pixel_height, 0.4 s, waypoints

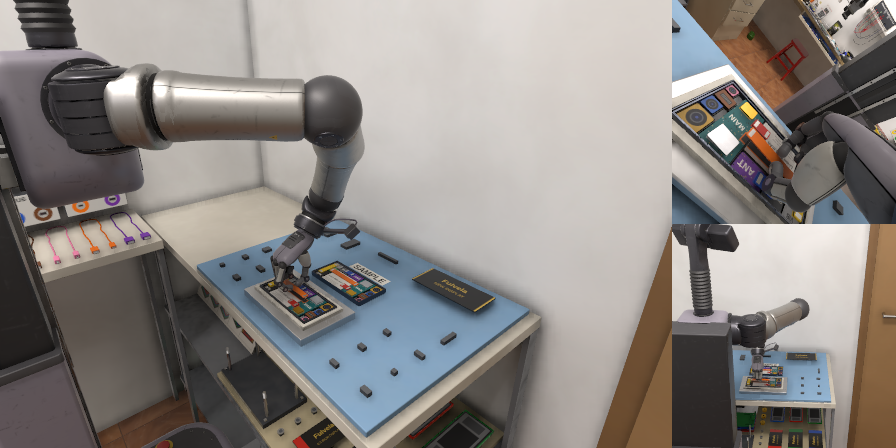R -96 442 690, -2 100 -4, -78 -5 -63, 3, tips 15 26 91, 16 46 92, 6 37 57, -8 35 50. Base. Camera 486, -1 40 92, 100 2 0

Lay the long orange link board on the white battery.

R291291037504498501497t500503499i500497498m500500499r500500500 B500500500
